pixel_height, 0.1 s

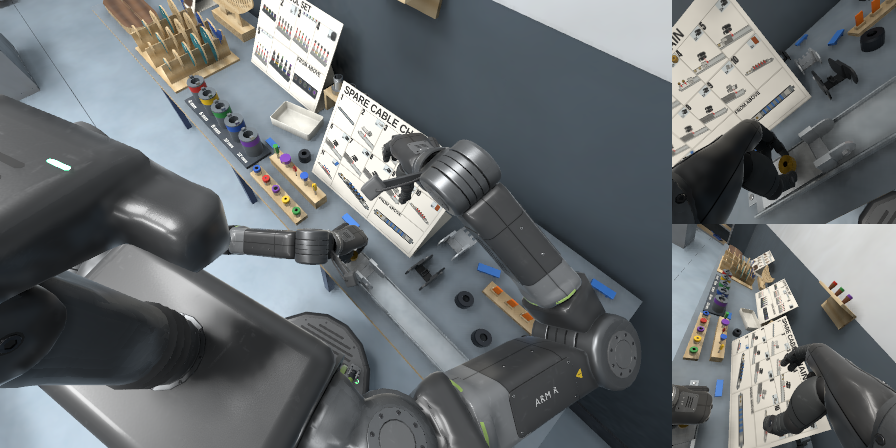R 101 486 356, -3 98 17, -18 -17 97, 76, tips 15 1 124, 24 92 126, 7 92 125, -10 41 66, -22 39 60. L 20 777 313, 1 100 1, -76 1 -65, 11, tips 16 -28 124, 16 -64 125, 6 -45 63, -10 -43 56, -22 -42 51. Base. Camera 817, -3 88 46, 100 3 0

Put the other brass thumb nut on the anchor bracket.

R396176331500500500501t500500500i500500500m500500500l500500500 L352255034500500500489t501487496i502513496m500500500r500500499l500500500
